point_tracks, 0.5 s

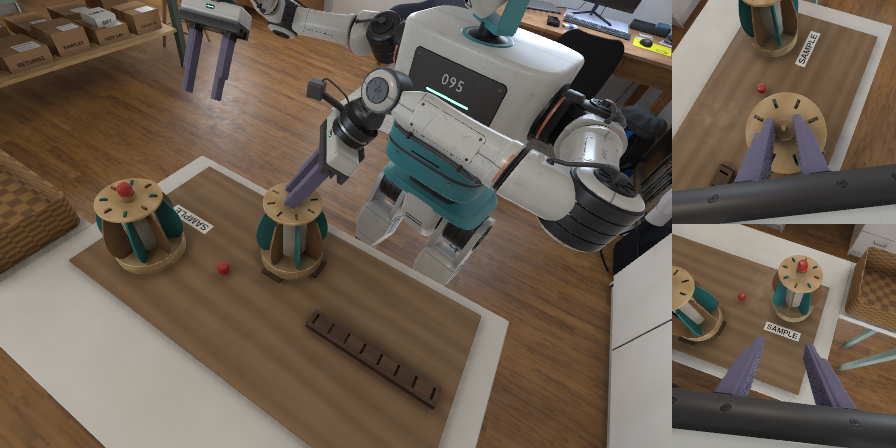R -279 -279 705, -28 93 23, -94 -32 14, 56. L -83 -57 647, -61 53 59, -1 -75 66, 26. Base. Camera 656, 11 -66 -75
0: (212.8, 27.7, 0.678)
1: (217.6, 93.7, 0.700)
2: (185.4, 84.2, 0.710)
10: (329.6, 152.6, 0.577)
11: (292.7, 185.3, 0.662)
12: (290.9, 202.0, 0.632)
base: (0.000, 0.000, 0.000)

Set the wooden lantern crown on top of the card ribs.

0: (212.8, 27.6, 0.677)
1: (217.6, 93.7, 0.699)
2: (185.4, 84.2, 0.710)
10: (329.7, 157.7, 0.584)
11: (292.7, 193.8, 0.661)
12: (291.9, 201.5, 0.647)
